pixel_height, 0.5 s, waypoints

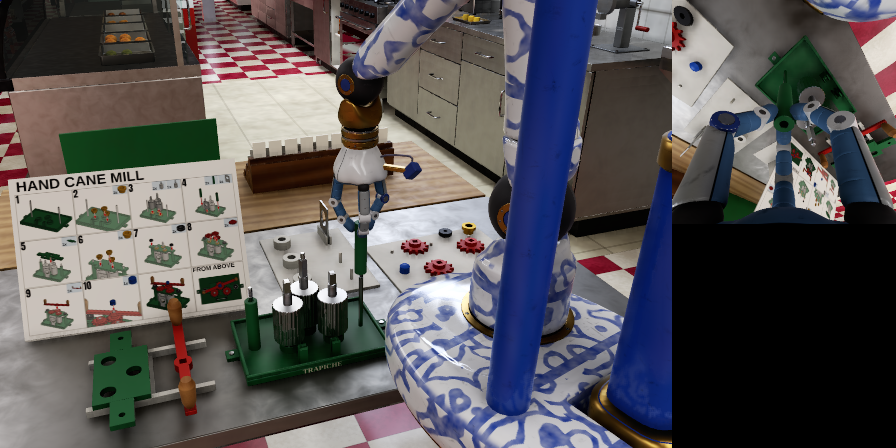R 36 469 939, 1 100 1, -81 2 -59, 15, tips 0 -15 146, 14 8 146, -13 7 146. Base. Camera 689, -1 44 90, 100 1 0

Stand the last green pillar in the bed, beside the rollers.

R359255161501500499485t500515492i482489488m516488489 B500500500
